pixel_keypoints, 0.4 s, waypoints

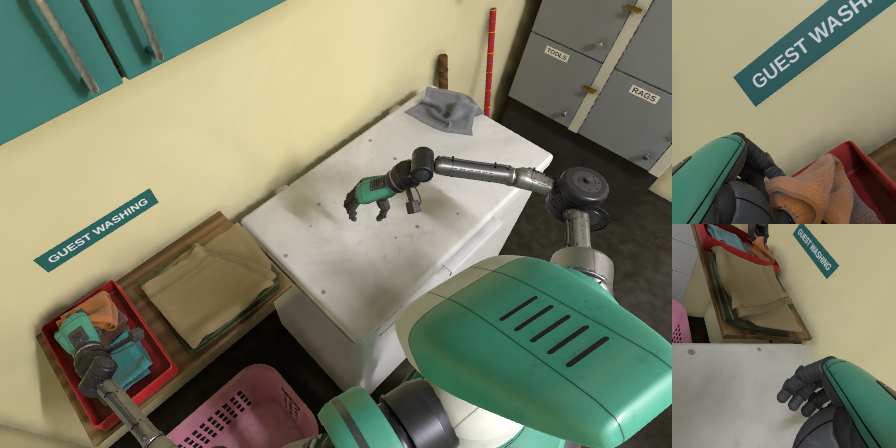R 79 -20 1105, -4 55 83, -100 -8 0, 49, tips 15 15 124, 21 79 125, 4 79 125, -13 80 121, -28 81 109. L -606 242 1060, -33 9 94, 59 79 13, 2, tips 12 -35 123, 16 -61 125, 6 -43 68, -10 -41 61, -21 -39 55. Base. Camera 1906, -4 -56 -83

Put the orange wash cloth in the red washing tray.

R534444500542489500517486500t500501500i500499500m500500500r500500500l500500500 L243654499260653500249635498t504513501i499492500m500500503r500500504l500500504 B500500500
